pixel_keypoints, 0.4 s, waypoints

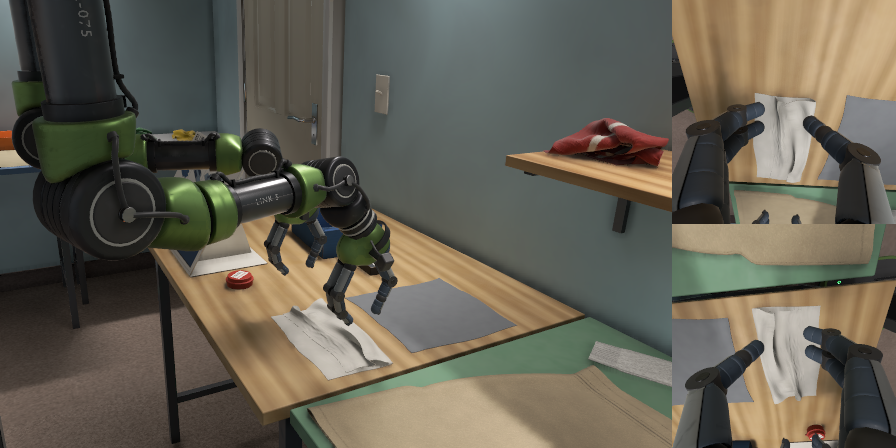R 41 142 942, -3 95 32, -88 13 -46, 44, tips 0 -31 145, 12 29 147, -12 31 146. L -79 77 1123, -3 95 32, 88 -13 46, 42, tips 0 30 146, 12 -29 147, -12 -29 147. Base. Camera 537, 3 -95 -32

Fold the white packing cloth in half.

R528548526538640523511650528t500505499i500496499m500496499 L471497494486578495454587492t500503500i500498500m500498500 B500500500
